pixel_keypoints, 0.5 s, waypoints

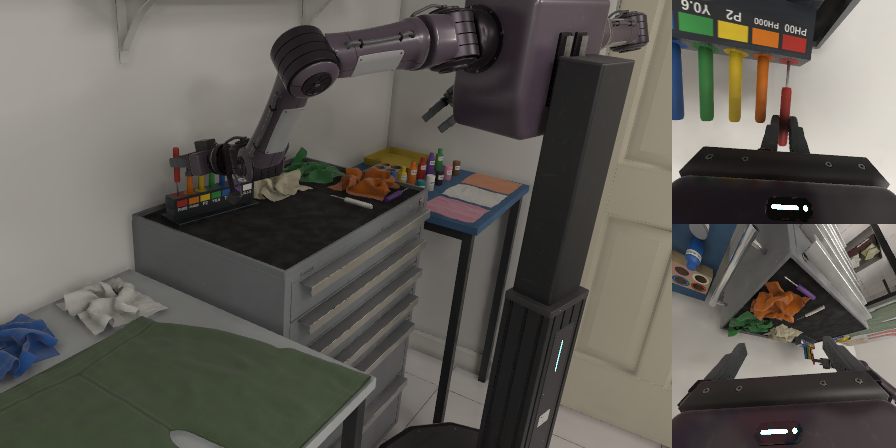R 276 -285 1717, -76 64 8, 24 39 -89, 110. L -359 -143 1401, -83 -3 55, -53 30 -79, 13. Base. Camera 1545, 7 -92 -39

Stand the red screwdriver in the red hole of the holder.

R630305500588339500606356500 L381411504340415507346412500 B500500500
